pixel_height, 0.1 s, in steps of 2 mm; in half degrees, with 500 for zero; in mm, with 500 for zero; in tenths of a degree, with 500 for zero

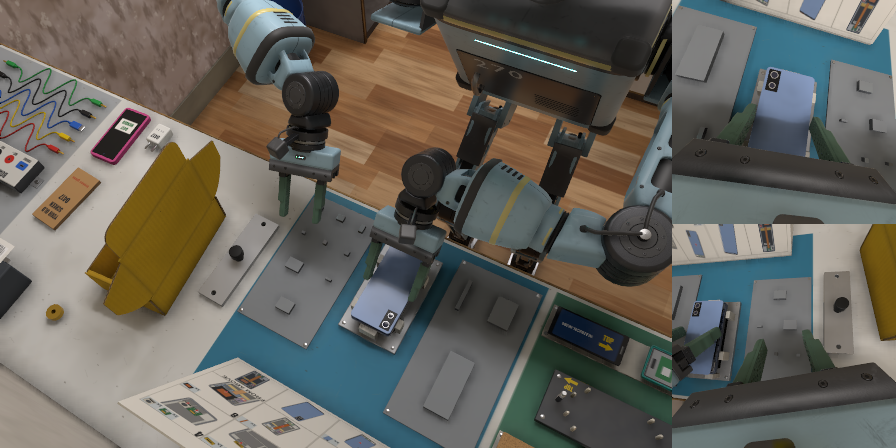R -159 876 517, -19 77 -61, -96 0 29, 50. L -7 930 399, -33 76 -56, -86 0 51, 75. Base. Camera 1836, -10 87 49, 99 11 0

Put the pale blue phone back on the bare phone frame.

L390282451500499499497 B500500500
